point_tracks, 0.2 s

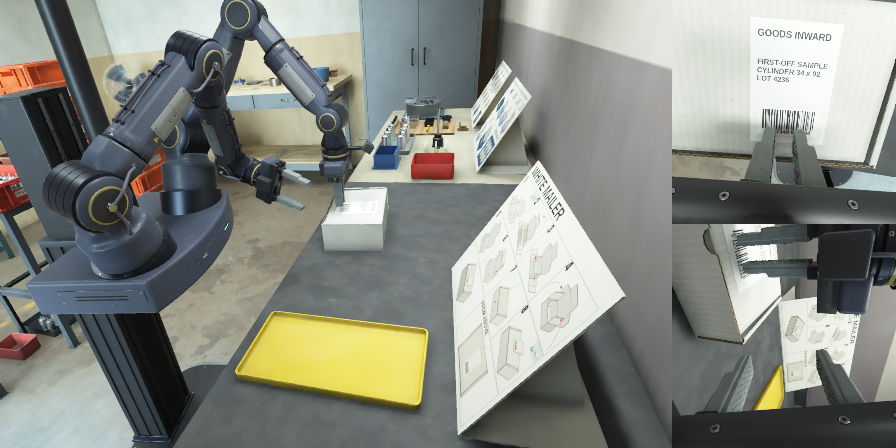R -87 -75 1008, 88 41 -25, 25 -83 -49, 60. L 11 -65 1088, 9 89 45, -17 46 -87, 16. Base. Camera 541, -9 -88 -46
0: (261.9, 175.7, 1.037)
1: (297.9, 206.9, 1.028)
2: (304.3, 179.5, 0.988)
10: (335.2, 157.4, 1.034)
11: (338.1, 202.0, 1.072)
12: (340.2, 196.6, 1.104)
base: (0.000, 0.000, 0.000)

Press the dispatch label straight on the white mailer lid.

0: (261.5, 175.6, 1.037)
1: (297.5, 206.7, 1.028)
2: (303.9, 179.3, 0.988)
10: (334.5, 144.1, 1.047)
11: (336.4, 191.2, 1.069)
12: (340.7, 181.3, 1.133)
